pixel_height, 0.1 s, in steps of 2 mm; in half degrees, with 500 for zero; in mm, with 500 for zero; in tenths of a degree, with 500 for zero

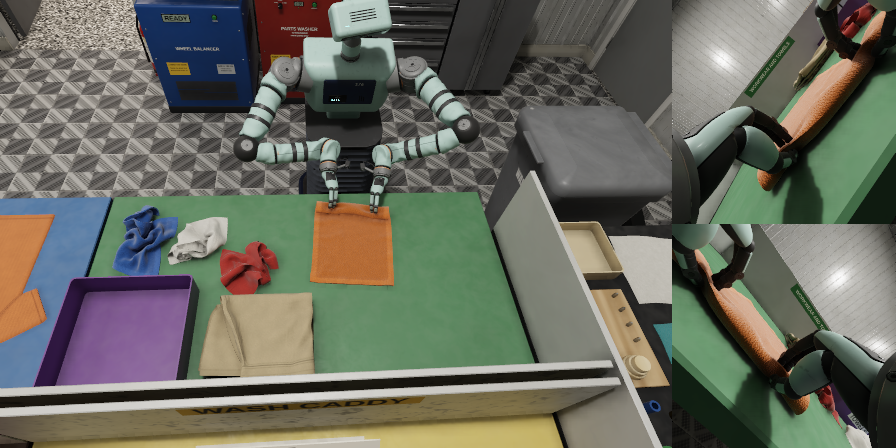R 40 1134 891, -3 84 -54, 11 -53 -84, 12, tips 14 29 102, 17 52 104, 4 57 104. L 190 1136 877, -3 85 -53, 20 52 83, 12, tips 13 -31 102, 18 -53 104, 3 -58 104. Base. Camera 1953, 4 81 58, 100 -5 0

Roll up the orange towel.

R331204409493500501494t500504499i500497500m500498500 L373209408492500500495t500497500i500503500m500502500 B500500500
